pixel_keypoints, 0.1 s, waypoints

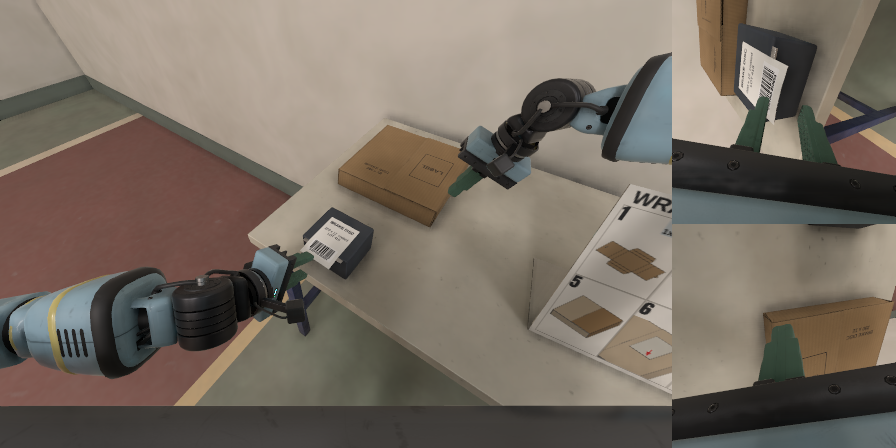R 248 -72 552, -34 47 81, -85 -52 -5, 0. L -64 82 517, 48 -14 87, -34 88 33, 32. Base. Head 0 50. Camera 537, 0 -64 -77

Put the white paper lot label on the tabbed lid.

R667386500623452500613442500 L429587525 B500500500 E498501
